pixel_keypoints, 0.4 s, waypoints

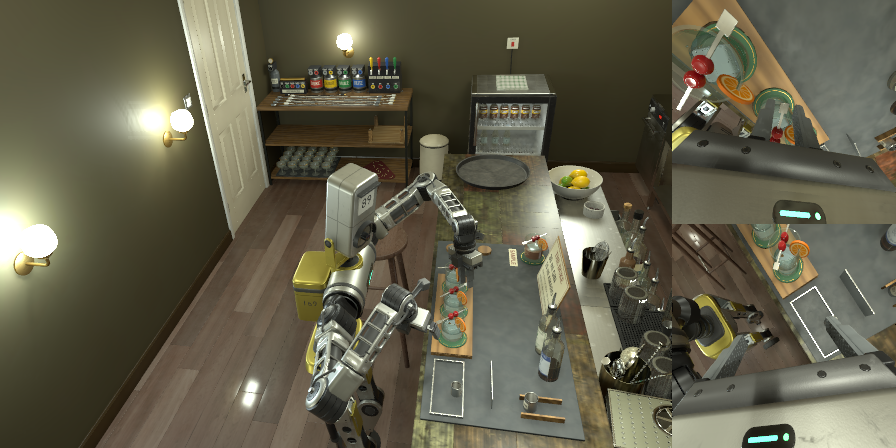R 219 282 1441, 34 48 81, 84 23 -49, 110. L 429 190 1740, 14 90 42, 48 31 -82, 26. Base. Camera 1249, -8 -84 -54

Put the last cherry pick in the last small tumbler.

L627529495633581495624573495 B500500500
